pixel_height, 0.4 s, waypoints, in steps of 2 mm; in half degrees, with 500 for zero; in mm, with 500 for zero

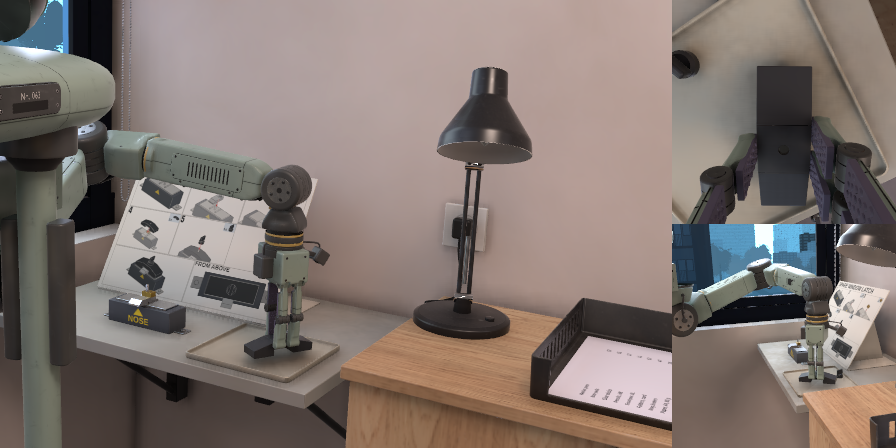R -66 496 1421, 0 100 0, 54 0 -84, 36. Camera 1347, 1 21 98, 100 -6 0

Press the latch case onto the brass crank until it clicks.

R253294452500526499486
